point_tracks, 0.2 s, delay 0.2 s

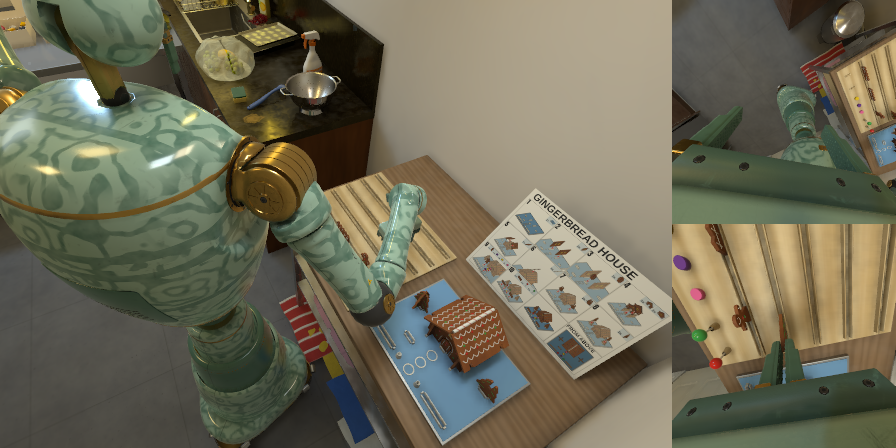R 169 72 1019, -3 63 78, 88 -35 32, 6. L -446 -392 850, -3 64 77, 96 24 -16, 110. Base. Camera 942, 3 -64 -77
0: (400.0, 221.7, 0.926)
1: (389.0, 249.3, 1.015)
2: (396.3, 246.1, 1.023)
10: (132.0, 7.6, 0.757)
11: (176.0, 66.9, 0.839)
12: (129.5, 57.9, 0.860)
base: (0.000, 0.000, 0.000)

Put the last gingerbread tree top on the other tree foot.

0: (401.6, 216.7, 0.910)
1: (390.0, 245.3, 0.999)
2: (397.8, 241.9, 1.008)
